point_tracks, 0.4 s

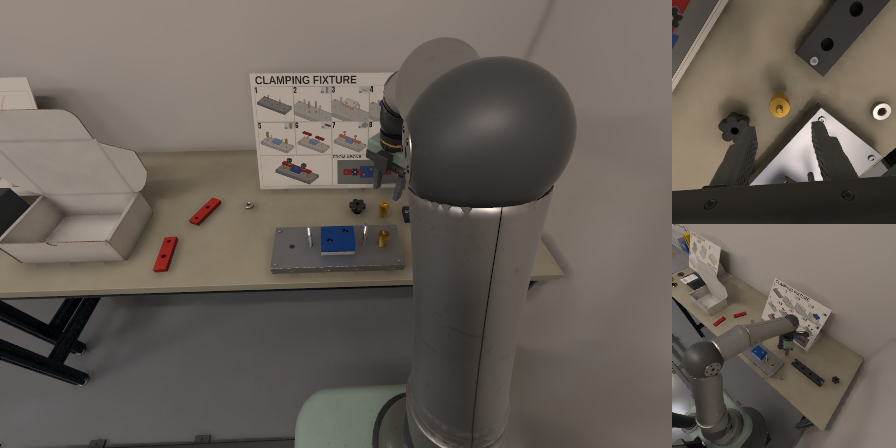R 122 -83 664, 0 67 74, 71 52 -47, 48. Camera 547, 0 -66 -75
0: (394.3, 143.4, 0.575)
1: (375.1, 181.6, 0.680)
2: (398.0, 194.8, 0.648)

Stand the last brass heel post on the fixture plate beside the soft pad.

0: (393.5, 147.4, 0.591)
1: (374.6, 184.0, 0.696)
2: (397.3, 196.8, 0.665)
